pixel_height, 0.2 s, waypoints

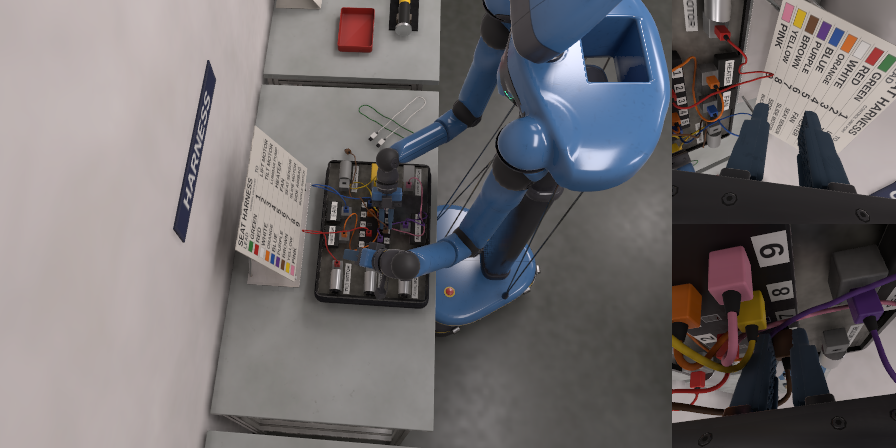R 83 1838 804, -3 76 -65, 100 -1 -6, 17. L -24 1634 620, -61 68 40, -76 -65 -6, 28. Base. Camera 1986, -4 91 40, 100 4 0

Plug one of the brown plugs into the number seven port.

R380221147500500500483 L352254352 B500500500
